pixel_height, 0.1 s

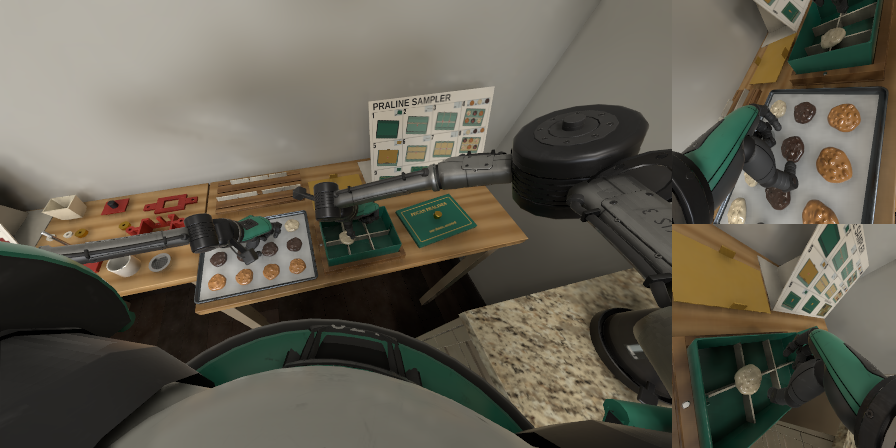R 66 527 350, 20 97 -11, 55 -1 84, 37, tips 15 11 124, 15 82 125, 6 43 74, -10 40 66, -22 39 60. L -197 574 312, 0 100 -1, -54 -1 -84, 35, tips 15 -12 111, 16 -82 112, 6 -44 74, -10 -40 66, -21 -39 60. Base. Head 8 56. Camera 610, 0 83 56, 100 0 0

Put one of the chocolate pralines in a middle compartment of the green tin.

R355226079500500500500i500500500m500500500r500501500l500500500 L268245027500500500499t500500500m500500500r500500500l500500499 B500500500
